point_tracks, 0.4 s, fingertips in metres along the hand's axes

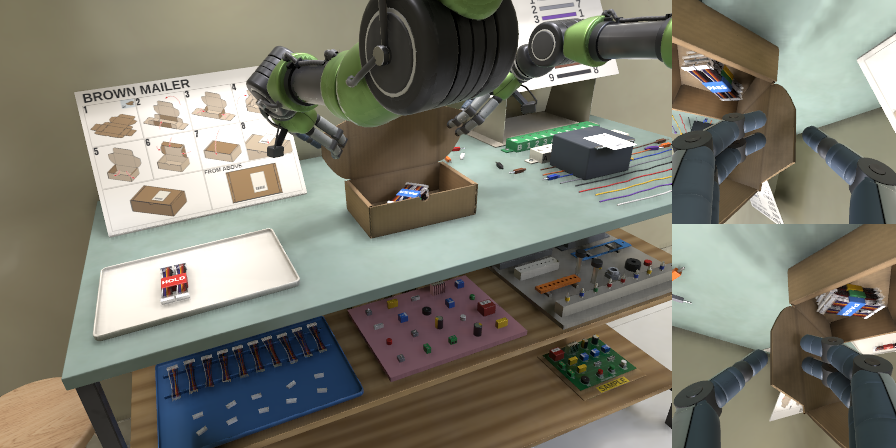R 249 -209 982, -63 58 51, -21 50 -84, 31, tips 0 -24 145, 12 24 147, -12 24 146. L -18 -150 920, 52 35 78, -73 -29 62, 33, tips 0 26 145, 12 -25 146, -12 -24 146. Base. Camera 443, -8 -88 -47
0: (505.0, 77.0, 0.921)
1: (457.3, 116.5, 1.003)
2: (457.3, 124.7, 0.961)
3 thumb: (0.000, -0.024, 0.145)
4 index: (0.012, 0.024, 0.147)
5 middle: (-0.012, 0.024, 0.146)
10: (288.4, 111.0, 0.826)
11: (315.8, 141.7, 0.936)
12: (336.0, 147.0, 0.904)
13 thumb: (0.000, 0.026, 0.145)
14 index: (0.012, -0.025, 0.146)
15 middle: (-0.012, -0.024, 0.146)
base: (0.000, 0.000, 0.000)

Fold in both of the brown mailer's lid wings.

0: (504.3, 77.5, 0.921)
1: (456.6, 118.0, 0.998)
2: (456.5, 123.9, 0.967)
3 thumb: (0.000, -0.016, 0.145)
4 index: (0.012, 0.016, 0.147)
5 middle: (-0.012, 0.018, 0.146)
10: (289.5, 111.6, 0.828)
11: (318.6, 142.6, 0.935)
12: (334.9, 146.9, 0.908)
13 thumb: (0.000, 0.021, 0.145)
14 index: (0.012, -0.018, 0.146)
15 middle: (-0.012, -0.018, 0.146)
